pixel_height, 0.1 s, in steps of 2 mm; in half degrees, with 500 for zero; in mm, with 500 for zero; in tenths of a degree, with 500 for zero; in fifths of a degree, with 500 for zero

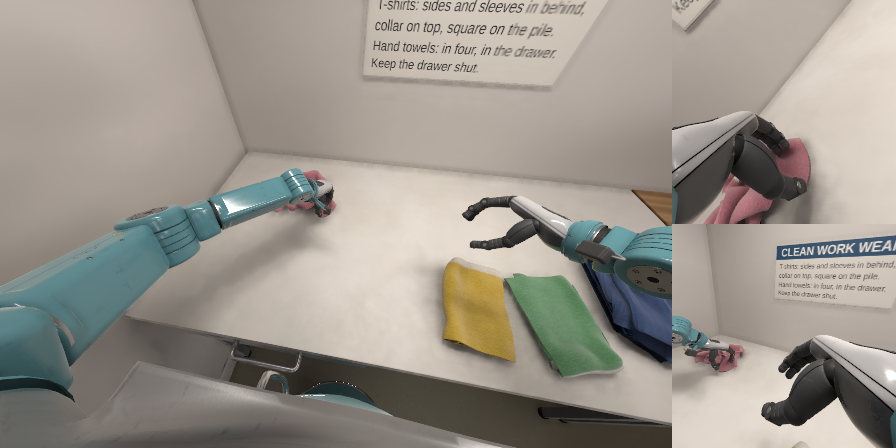R 279 353 284, -62 75 22, 9 -21 97, 50, tips 15 14 124, 21 79 125, 4 80 125. L -41 540 530, 1 99 12, -40 12 -91, 49, tips 15 -15 125, 21 -79 125, 4 -79 125. Base. Head 10 50. Camera 1395, 0 77 64, 100 0 0

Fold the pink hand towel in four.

R473228521500500500501t500500500i500500500m500500500 L323208421500500500501t500500499i500500500m500501500 B500500500
